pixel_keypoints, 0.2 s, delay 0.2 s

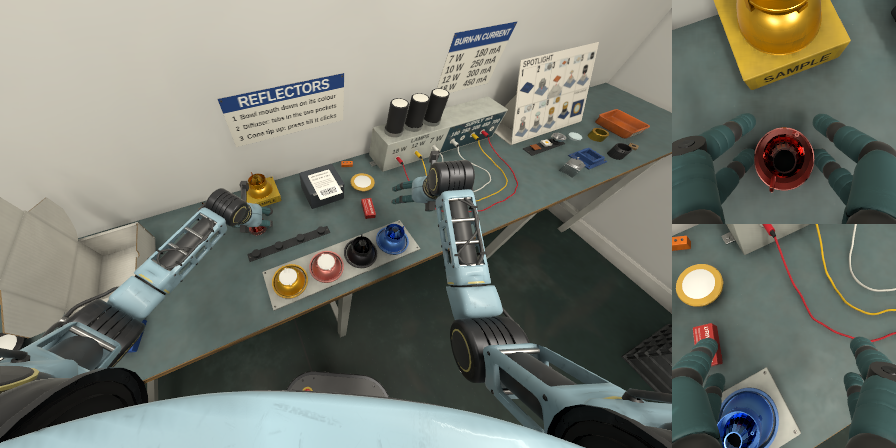R 236 -79 711, 5 5 100, 100 7 -5, 112, tips 19 -66 131, 19 66 131, -19 66 131, -19 -66 131. L -249 -14 780, -2 11 99, 100 -2 2, 49, tips 19 33 131, 19 -32 131, -19 -34 131, -19 35 131. Base. Camera 1456, 0 -58 -82

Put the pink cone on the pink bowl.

R595445500t500500500i500500500m500500500r500499500 L408481468434490473409490474t500500500i500499500m500505500r500495499 B500500500
